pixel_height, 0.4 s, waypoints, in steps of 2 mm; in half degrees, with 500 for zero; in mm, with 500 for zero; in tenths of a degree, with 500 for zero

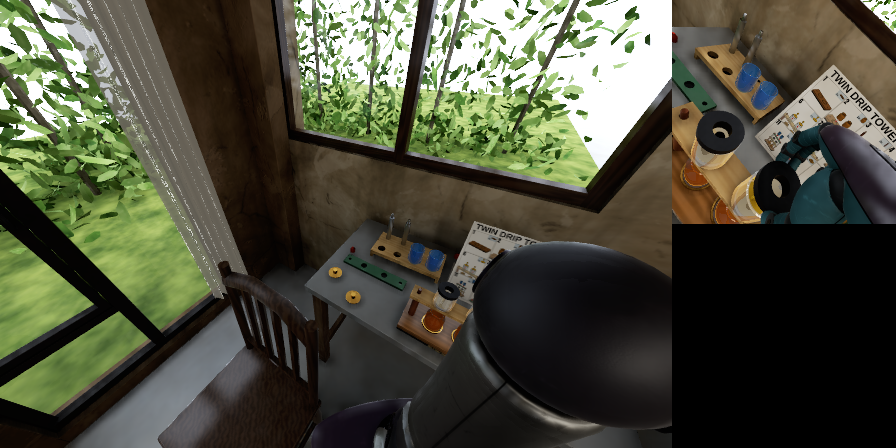R 405 523 337, -5 100 1, 24 0 97, 50, tips 14 13 124, 24 78 125, 6 78 125, -10 43 56, -22 42 51. Base. Camera 1528, 0 62 79, 100 0 0

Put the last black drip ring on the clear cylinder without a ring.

R487303496504500514485t501518497i499491499m500492498r500500500l501499501 B500500500
